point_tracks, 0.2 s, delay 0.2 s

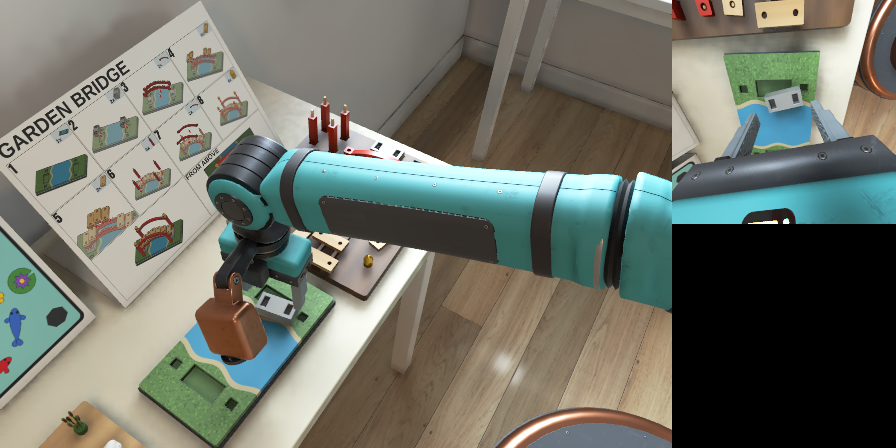R -90 94 816, 0 63 78, 92 30 -25, 72. Camera 786, -1 -62 -79
0: (263.2, 238.3, 0.723)
1: (243.1, 279.0, 0.827)
2: (301.1, 300.3, 0.805)

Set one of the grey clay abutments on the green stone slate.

0: (266.5, 246.5, 0.741)
1: (246.4, 285.7, 0.845)
2: (303.6, 305.9, 0.823)
